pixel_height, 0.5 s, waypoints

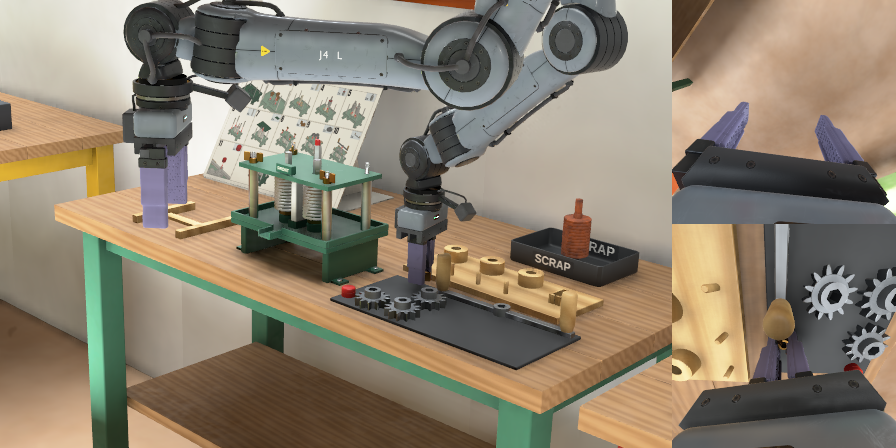R 157 642 1802, -1 100 0, -53 0 -85, 14. L -197 380 1296, 0 100 0, -9 0 -100, 94. Camera 673, 1 29 96, 100 -2 0

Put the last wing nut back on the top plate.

R389184169500500500486 L165204293
